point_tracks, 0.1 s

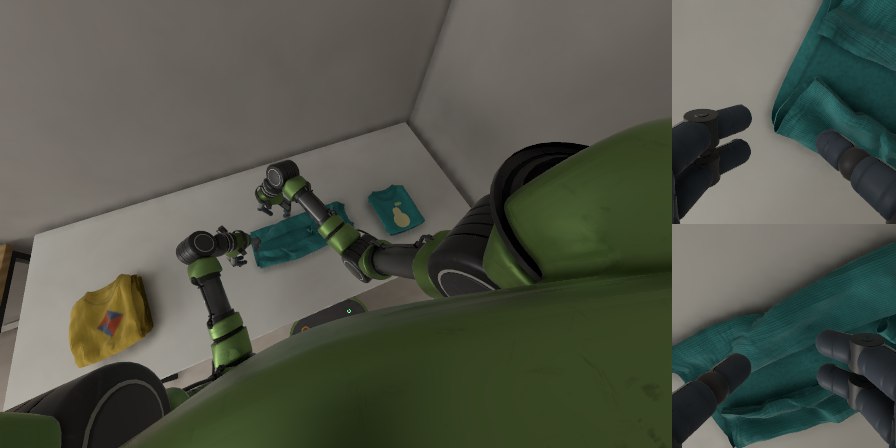R -225 -44 867, 1 45 89, 100 -5 1, 39, tips 0 -29 145, 12 27 146, -12 27 146. L -314 110 810, -1 40 91, 74 -62 28, 39, tips 0 28 145, 12 -28 147, -12 -28 147. Base. Camera 881, 0 -43 -90
0: (268.1, 194.0, 0.760)
1: (269.1, 212.0, 0.866)
2: (284.4, 211.3, 0.867)
3: (0.000, -0.029, 0.145)
4: (0.012, 0.027, 0.146)
5: (-0.012, 0.027, 0.146)
10: (235.0, 242.6, 0.700)
11: (254.9, 248.0, 0.818)
12: (241.1, 258.7, 0.802)
13: (0.000, 0.028, 0.145)
14: (0.012, -0.028, 0.147)
15: (-0.012, -0.028, 0.147)
base: (0.000, 0.000, 0.000)

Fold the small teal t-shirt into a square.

0: (253.8, 199.0, 0.765)
1: (256.2, 217.3, 0.869)
2: (271.7, 214.9, 0.874)
4: (0.012, 0.028, 0.146)
5: (-0.012, 0.028, 0.146)
10: (237.0, 246.9, 0.702)
11: (257.2, 252.5, 0.819)
12: (242.1, 261.5, 0.805)
13: (0.000, 0.029, 0.145)
